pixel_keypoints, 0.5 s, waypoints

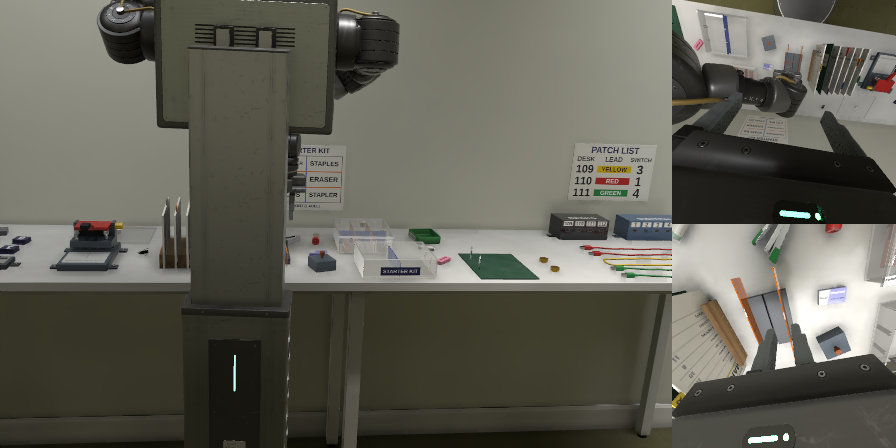R -147 -25 1977, -4 96 27, 99 1 13, 21. L -106 -435 1825, -4 96 27, -100 -4 -3, 110. Base. Camera 1431, 4 -96 -27

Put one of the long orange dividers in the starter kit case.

R449466510 L461186500 B500500500
